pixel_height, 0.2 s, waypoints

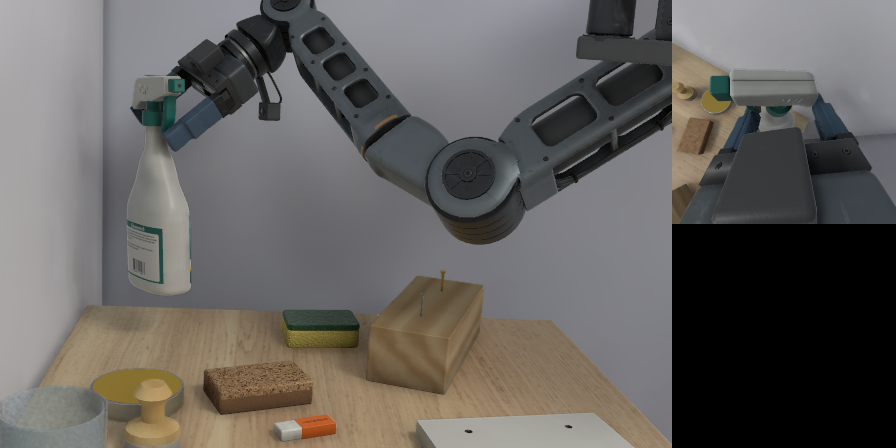R -214 137 1129, -69 63 -36, -62 -27 74, 75. Camera 410, 1 22 98, 100 -6 0

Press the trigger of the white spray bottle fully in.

R172115289499509502488
